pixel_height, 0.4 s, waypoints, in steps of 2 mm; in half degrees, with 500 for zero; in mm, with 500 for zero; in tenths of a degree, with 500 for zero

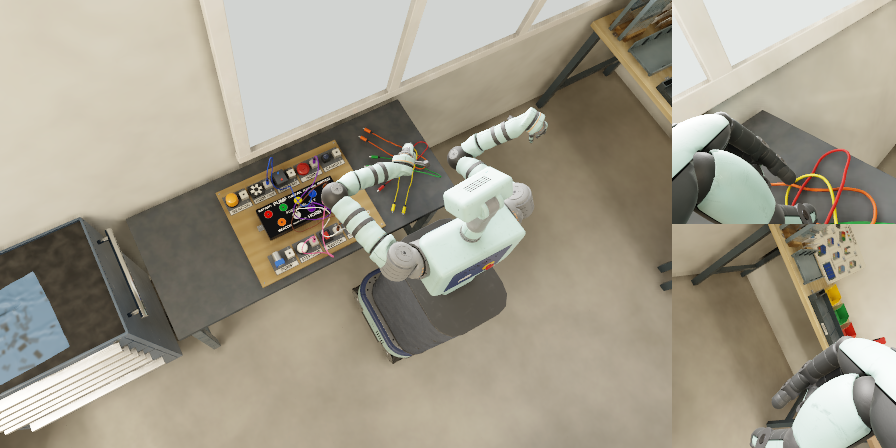R 882 1636 949, 16 97 -20, 79 0 61, 11, tips 13 23 104, 13 55 105, 5 37 62. L 435 1732 904, 48 87 9, 14 2 -99, 11, tips 13 -23 104, 13 -56 105, 5 -37 62. Base. Camera 2694, 7 94 33, 100 -7 0

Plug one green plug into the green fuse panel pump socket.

R534137529500500500501t500500500i499501500m500500500 L401148487494505544501t500500500i500500500m500500500 B500500500
